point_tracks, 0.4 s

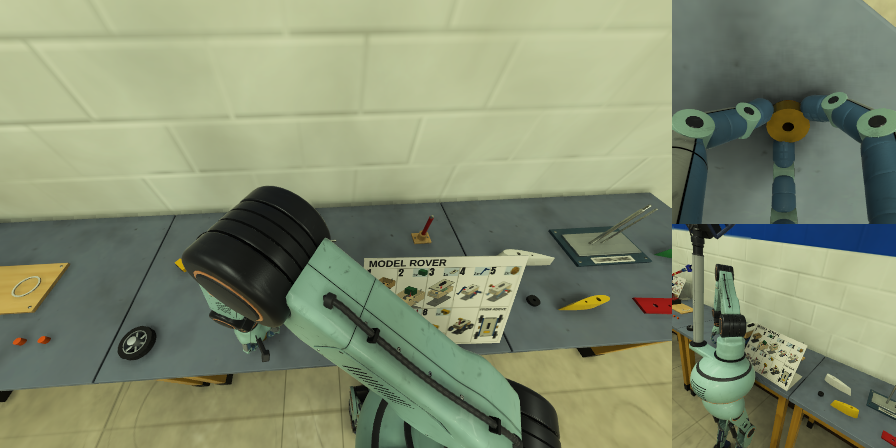R -222 335 689, -1 62 78, -100 5 -5, 26, tips 0 -18 146, 19 12 146, -20 11 146. Base. Camera 767, 0 -62 -78
0: (250.5, 322.6, 0.595)
1: (269.5, 333.0, 0.690)
2: (254.1, 334.2, 0.688)
3: (0.000, -0.018, 0.146)
4: (0.019, 0.012, 0.146)
5: (-0.020, 0.011, 0.146)
base: (0.000, 0.000, 0.000)

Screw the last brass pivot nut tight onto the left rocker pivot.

0: (249.5, 321.3, 0.586)
1: (266.4, 332.2, 0.681)
2: (255.8, 333.1, 0.679)
3: (0.000, -0.009, 0.142)
4: (0.007, 0.005, 0.141)
5: (-0.009, 0.006, 0.141)
